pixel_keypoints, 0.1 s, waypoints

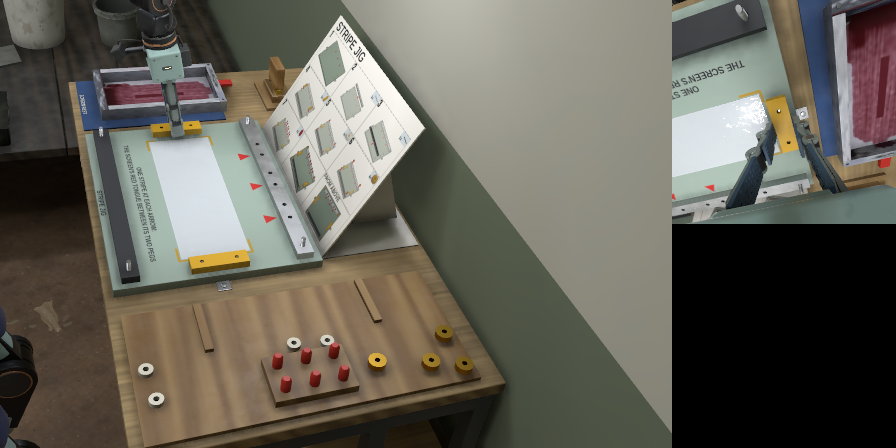R -331 -210 1616, 2 74 67, -32 -63 71, 29. Base. Camera 943, 12 -77 -63

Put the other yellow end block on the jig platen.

R330271501340352507338344495 B500500500
